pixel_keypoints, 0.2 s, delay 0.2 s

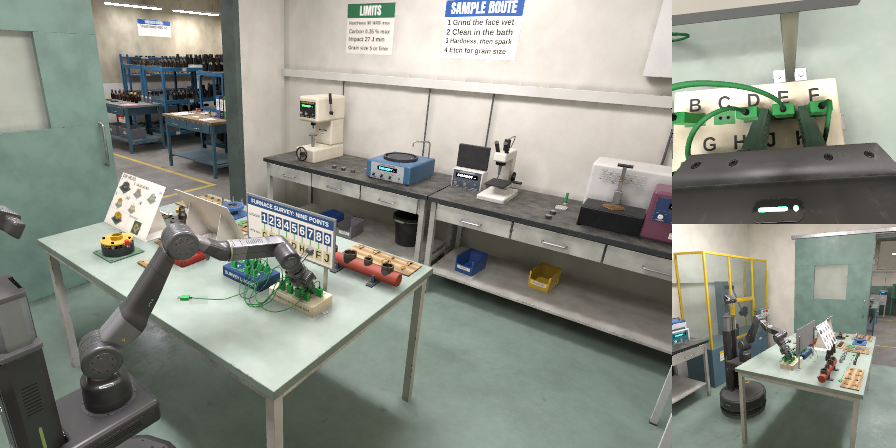R -105 254 1740, 32 61 72, 79 25 -56, 34. Base. Camera 948, 4 -93 -36

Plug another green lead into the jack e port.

R451555470457577473469586469
